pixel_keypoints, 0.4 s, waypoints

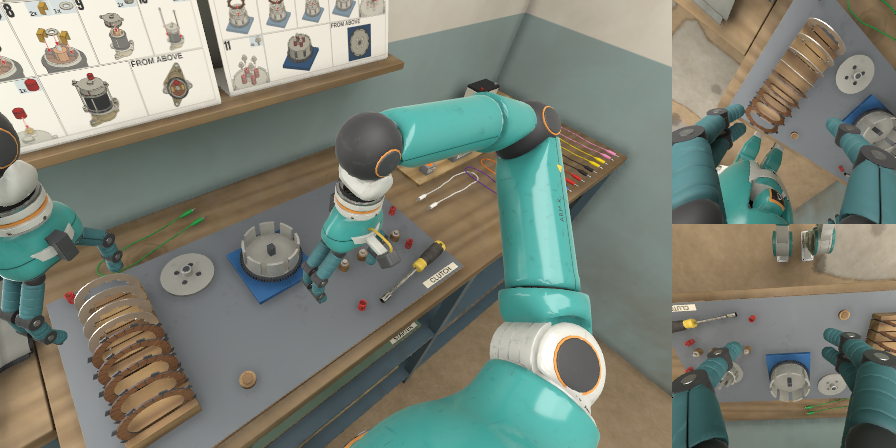R 13 76 558, -9 68 73, -79 39 -47, 91, tips 0 -57 146, 12 51 147, -12 51 147. L -326 92 463, -9 68 73, 30 -68 67, 91, tips 0 57 146, 12 -51 147, -12 -51 147. Base. Camera 692, 9 -68 -73

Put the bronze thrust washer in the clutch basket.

R517492500527554488486590513t500513498i500483487m500483487 L212539582263584544245663594t500488500i500518500m500518500
